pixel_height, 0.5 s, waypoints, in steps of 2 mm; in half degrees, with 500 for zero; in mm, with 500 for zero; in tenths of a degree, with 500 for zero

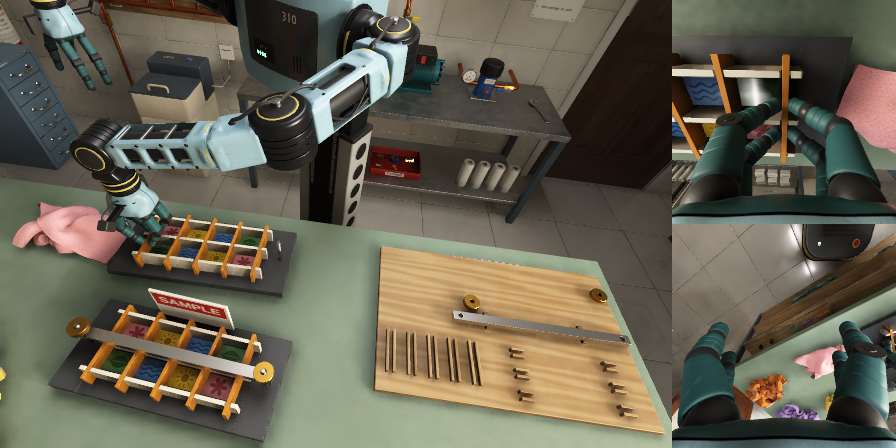R -541 404 774, 0 100 0, 80 0 -60, 112, tips 19 -66 131, 19 66 131, -19 66 131, -19 -66 131. L -347 592 469, 3 100 -1, -99 4 11, 3, tips 19 11 131, 19 -9 131, -19 -9 131, -19 10 131. Base. Camera 1500, 6 75 66, 100 -7 0

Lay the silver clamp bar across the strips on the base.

R081071548500500500500t500500500i500500500m500500500r500500500 L154223473500496500535t500517500i500481500m500481500r500518500 B500500500
